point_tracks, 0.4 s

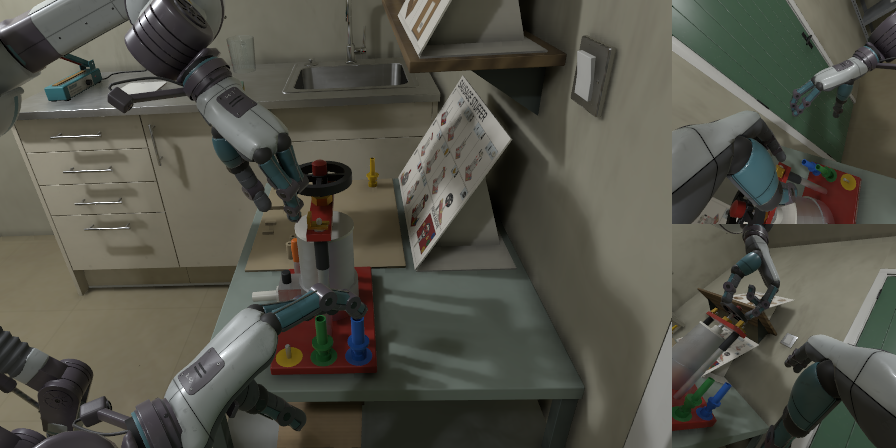R -20 153 546, 71 25 65, 39 -92 -8, 119, tips 21 -14 152, 30 130 154, 6 130 154. L -80 -27 664, 26 77 58, -74 -22 64, 23, tips 22 -28 153, 22 -88 155, 8 -54 92. Base. Camera 1419, -6 -86 -51
0: (223.7, 351.8, 0.467)
1: (292.7, 416.0, 0.551)
2: (341.4, 303.8, 0.541)
3: (0.021, -0.014, 0.152)
4: (0.030, 0.130, 0.154)
5: (0.006, 0.130, 0.154)
10: (243.2, 124.4, 0.595)
11: (265.7, 200.3, 0.678)
12: (286.8, 206.6, 0.651)
13: (0.022, -0.028, 0.153)
14: (0.022, -0.088, 0.155)
15: (0.008, -0.054, 0.092)
base: (0.000, 0.000, 0.000)

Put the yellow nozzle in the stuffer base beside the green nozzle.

0: (224.1, 351.1, 0.468)
1: (292.9, 415.5, 0.551)
2: (341.7, 303.4, 0.541)
5: (0.006, 0.130, 0.155)
10: (249.6, 67.6, 0.656)
11: (266.1, 145.3, 0.736)
12: (286.0, 149.0, 0.710)
13: (0.022, -0.027, 0.153)
